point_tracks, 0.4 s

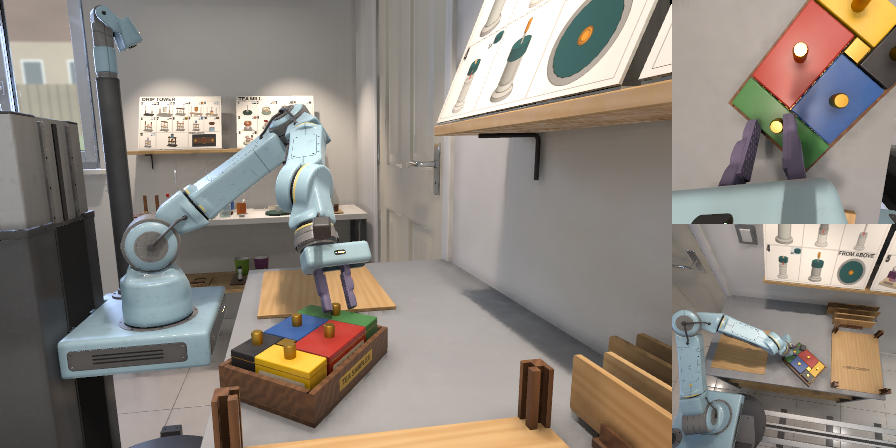R -8 117 616, 22 90 -37, -93 8 -36, 27. Base. Camera 291, -2 -99 -16
0: (313.0, 228.4, 0.660)
1: (343.9, 299.8, 0.625)
2: (314.2, 304.5, 0.608)
base: (0.000, 0.000, 0.000)

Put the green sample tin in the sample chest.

0: (310.3, 217.7, 0.656)
1: (343.4, 288.8, 0.622)
2: (309.0, 293.8, 0.602)
